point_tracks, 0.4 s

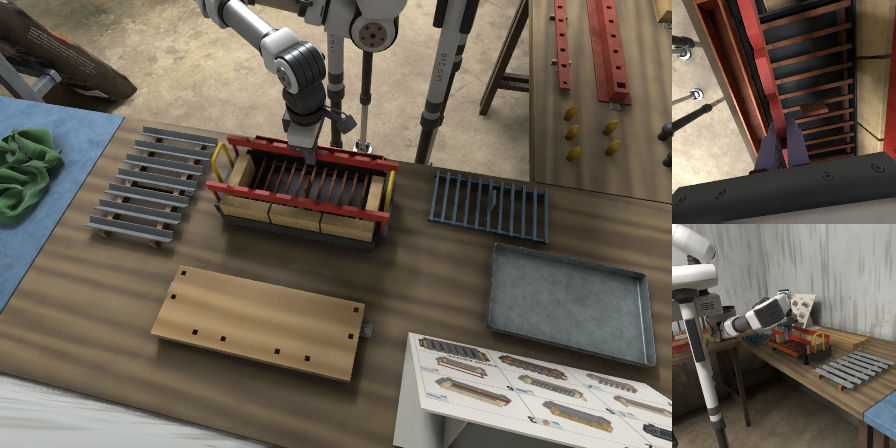R -52 -145 832, 2 48 88, -23 86 -46, 9. Base. Camera 770, -3 -48 -88
0: (305.5, 113.6, 0.726)
1: (312.2, 149.3, 0.838)
2: (308.7, 159.9, 0.825)
base: (0.000, 0.000, 0.000)

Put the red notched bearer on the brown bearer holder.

0: (302.7, 88.0, 0.674)
1: (309.8, 131.4, 0.784)
2: (307.2, 139.0, 0.774)
